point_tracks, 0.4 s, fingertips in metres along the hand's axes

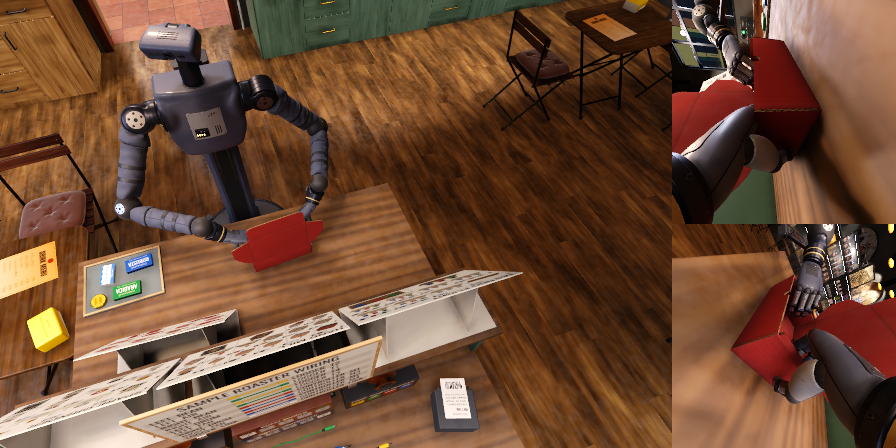R -334 110 1561, 32 77 55, 90 -43 6, 19, tips 15 30 123, 21 64 125, 4 64 125, -13 62 121, -28 63 109. L -122 49 1611, 23 95 20, 90 -29 32, 4, tips 16 -39 123, 21 -57 124, 4 -59 125, -12 -61 122, -28 -63 109. Base. Camera 1382, -1 -57 -82
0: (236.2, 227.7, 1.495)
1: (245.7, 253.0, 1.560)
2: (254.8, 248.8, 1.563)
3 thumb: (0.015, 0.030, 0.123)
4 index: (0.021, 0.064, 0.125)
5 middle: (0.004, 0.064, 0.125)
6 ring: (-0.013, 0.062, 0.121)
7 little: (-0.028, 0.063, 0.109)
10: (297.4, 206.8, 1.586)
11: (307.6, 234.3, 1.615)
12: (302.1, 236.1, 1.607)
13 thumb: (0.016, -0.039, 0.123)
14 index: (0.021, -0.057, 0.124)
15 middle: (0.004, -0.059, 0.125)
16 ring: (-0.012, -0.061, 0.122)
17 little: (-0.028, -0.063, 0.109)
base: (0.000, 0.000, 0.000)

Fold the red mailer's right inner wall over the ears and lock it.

0: (235.2, 229.0, 1.504)
1: (246.9, 254.3, 1.562)
2: (251.6, 252.2, 1.563)
3 thumb: (0.017, 0.044, 0.119)
4 index: (0.021, 0.051, 0.122)
5 middle: (0.004, 0.057, 0.123)
6 ring: (-0.012, 0.060, 0.120)
7 little: (-0.027, 0.061, 0.109)
10: (297.5, 207.6, 1.595)
11: (307.0, 235.3, 1.619)
12: (302.3, 236.7, 1.612)
13 thumb: (0.019, -0.068, 0.109)
14 index: (0.021, -0.045, 0.119)
15 middle: (0.004, -0.053, 0.122)
16 ring: (-0.011, -0.057, 0.121)
17 little: (-0.028, -0.059, 0.109)
